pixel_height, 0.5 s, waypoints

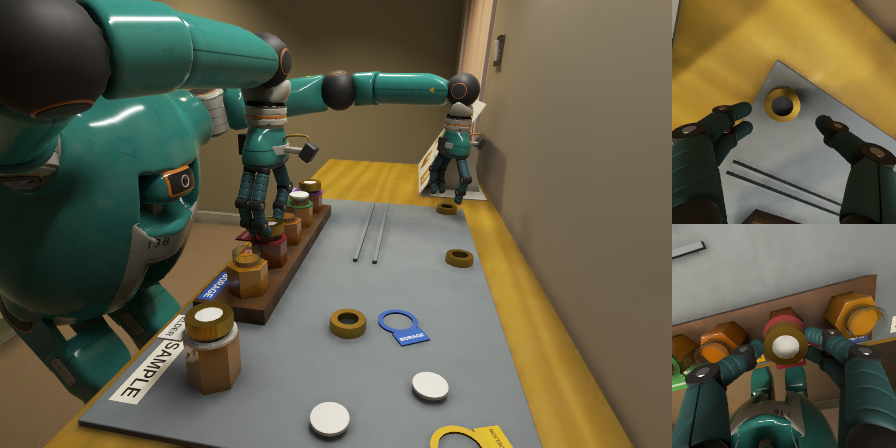R -100 226 597, -1 100 -1, -37 -1 -93, 38, tips 0 -27 145, 12 28 146, -12 28 146. L 277 270 936, -2 100 0, 32 1 -95, 68, tips 0 43 145, 12 -42 147, -12 -42 147. Base. Camera 330, 1 36 93, 100 -2 0

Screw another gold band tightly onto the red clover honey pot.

R268220104499628499485t500530488i500476492m500476492 L447191061500500499501t500500500i500499500m500499500 B500500500
